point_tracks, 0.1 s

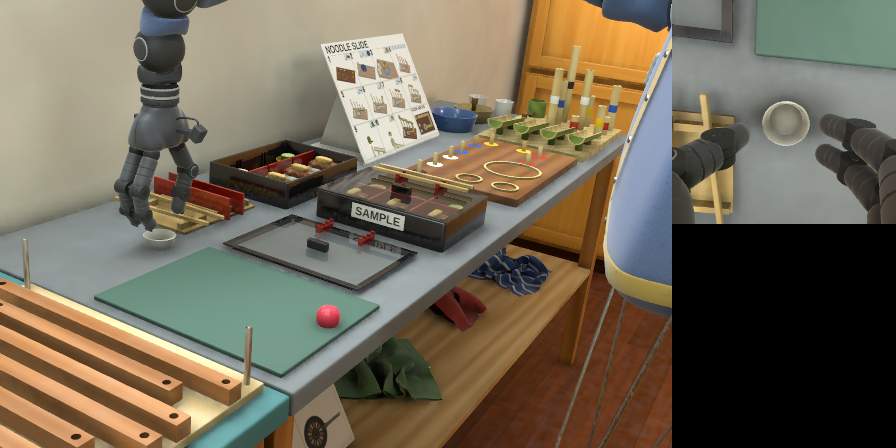R -290 -25 1299, -7 93 35, -50 27 -82, 62, tips 0 -43 177, 15 41 179, -15 41 178. Camera 520, 8 -93 -35
0: (159.3, 137.5, 1.257)
1: (176.1, 201.8, 1.333)
2: (142.4, 214.6, 1.266)
3: (0.000, -0.043, 0.177)
4: (0.015, 0.041, 0.179)
5: (-0.015, 0.041, 0.178)

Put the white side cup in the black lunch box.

0: (159.0, 143.5, 1.261)
1: (175.6, 207.6, 1.336)
2: (141.8, 220.2, 1.268)
4: (0.015, 0.042, 0.179)
